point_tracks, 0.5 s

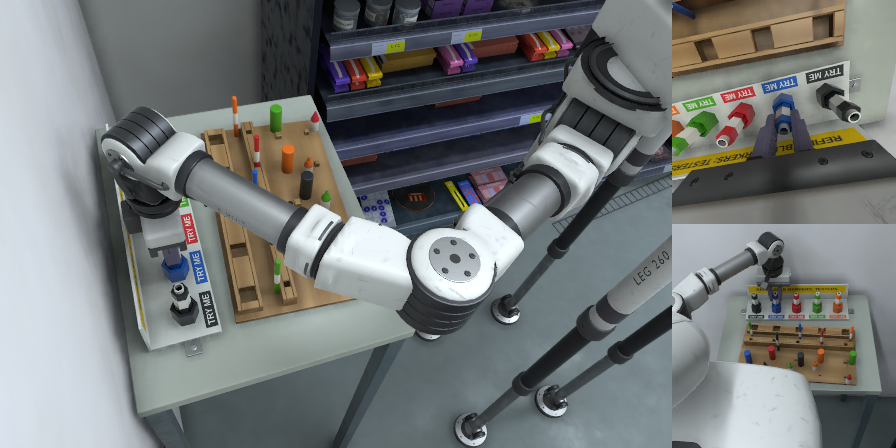R -240 36 794, -10 56 82, 33 80 -51, 19. Base. Camera 776, 11 -56 -82
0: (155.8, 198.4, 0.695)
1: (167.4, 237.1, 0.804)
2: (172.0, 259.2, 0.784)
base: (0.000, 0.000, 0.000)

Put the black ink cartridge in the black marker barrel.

0: (155.8, 198.4, 0.695)
1: (166.4, 232.3, 0.808)
2: (173.0, 264.1, 0.779)
